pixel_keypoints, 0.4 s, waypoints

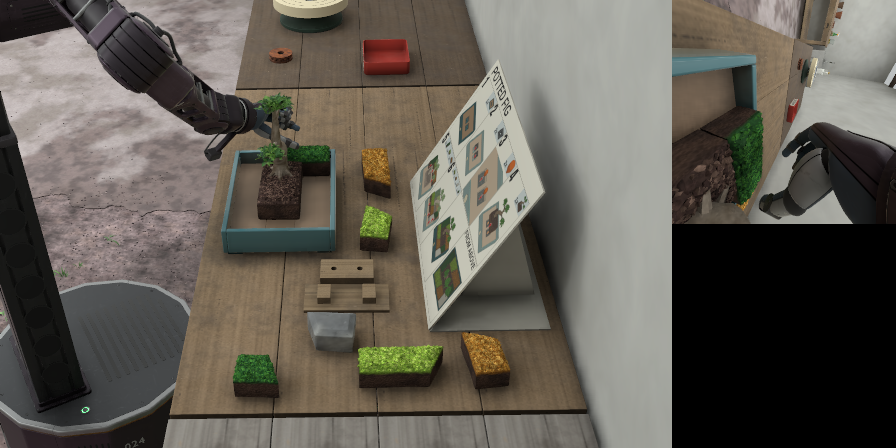R -80 -169 1661, 85 42 32, -1 -60 80, 35, tips 13 7 104, 13 72 106, 6 36 62, -9 34 55, -18 33 48. Base. Camera 957, -2 -80 -59

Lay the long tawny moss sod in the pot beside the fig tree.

R402318505455377500459352504t500494500i500506500m500500500r500500500l500500501 B500500500
